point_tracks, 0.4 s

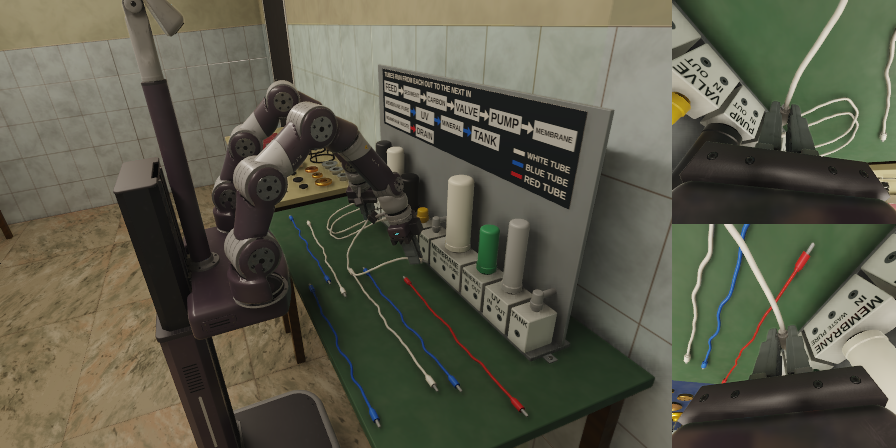R 217 91 1147, 38 85 37, 44 -52 73, 13. L 112 -30 1404, 26 72 64, -92 -1 39, 13. Base. Camera 759, -9 -89 -46
0: (400.0, 219.1, 1.102)
1: (412.4, 259.9, 1.135)
2: (416.1, 252.9, 1.159)
10: (360.4, 186.1, 1.328)
11: (363.8, 214.0, 1.411)
12: (373.1, 214.0, 1.398)
base: (0.000, 0.000, 0.000)

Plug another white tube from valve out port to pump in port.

0: (389.6, 212.4, 1.167)
1: (402.8, 247.3, 1.217)
2: (403.2, 243.0, 1.233)
10: (358.7, 186.0, 1.358)
11: (367.6, 214.1, 1.431)
12: (372.6, 214.6, 1.418)
